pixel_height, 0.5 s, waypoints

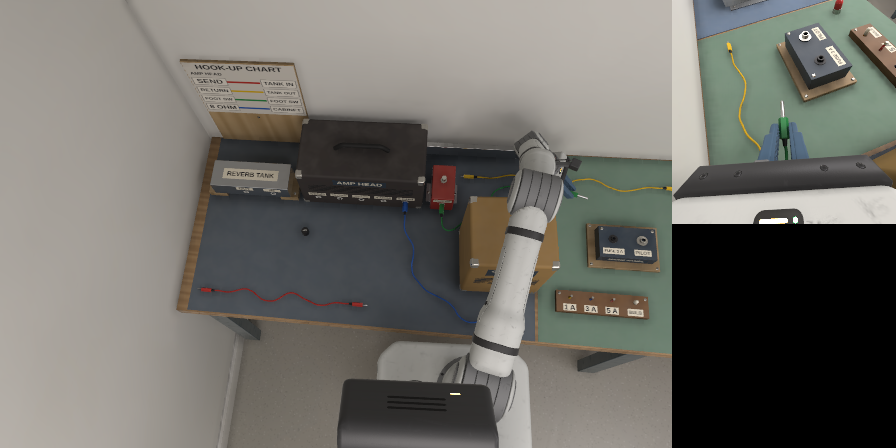R 515 1529 648, 61 75 -25, -39 1 -92, 14. Base. Camera 1609, -9 93 35, 100 10 0

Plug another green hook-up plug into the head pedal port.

R545167263494473497486 B500500500
